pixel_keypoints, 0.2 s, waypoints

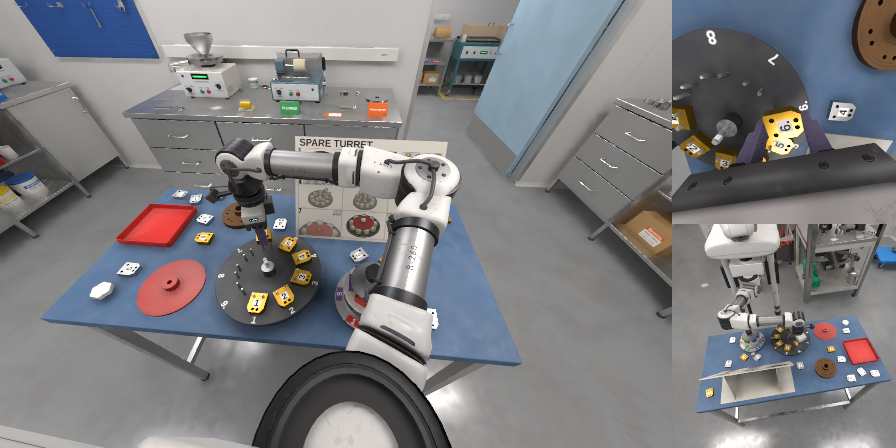R -197 26 614, 0 70 72, -26 -69 67, 46. Base. Head 8 46. Camera 551, 0 -69 -72

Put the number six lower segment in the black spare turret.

R416465506429526510428504499 B500500500
